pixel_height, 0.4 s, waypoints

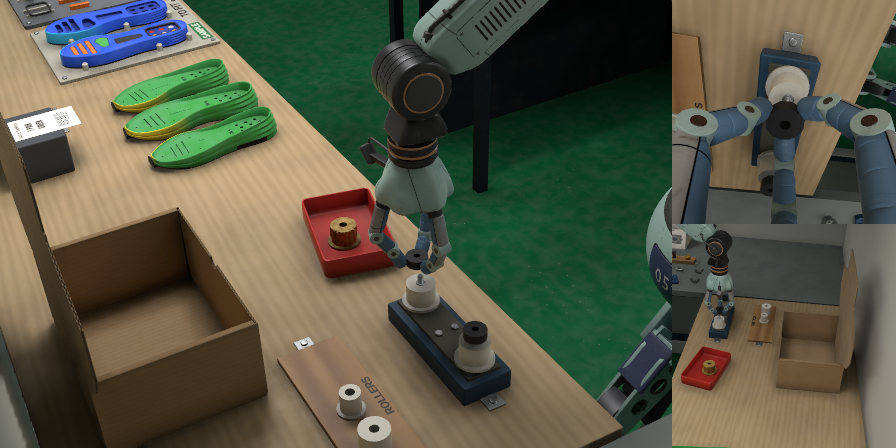R 53 760 1000, 0 100 0, 99 0 10, 24, tips 0 -19 147, 18 10 146, -18 11 146. Camera 876, -4 57 82, 100 7 0

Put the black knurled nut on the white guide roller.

R420259109500500499485t500508497i491495496m511493494
